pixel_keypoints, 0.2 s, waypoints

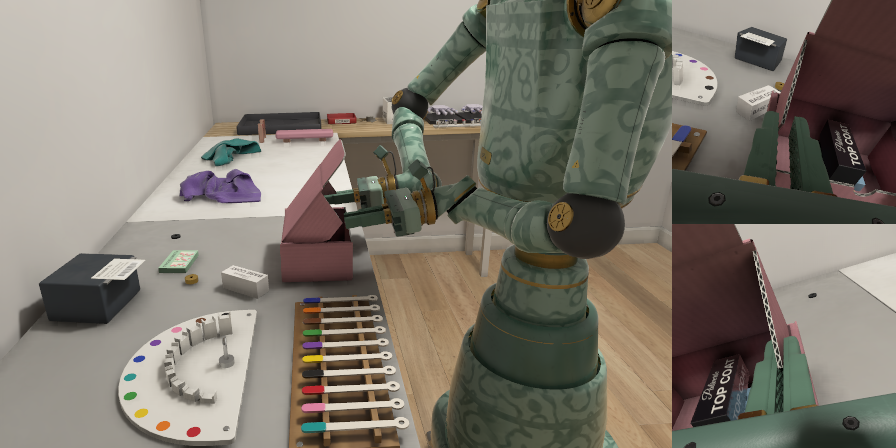R -22 -54 1116, -99 14 4, -1 -33 94, 2. L 28 -8 951, -98 18 3, -5 -40 91, 11. Base. Camera 468, -2 -93 -37

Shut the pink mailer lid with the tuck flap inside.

R543451500489465497489459503 L584455463520477475521484480
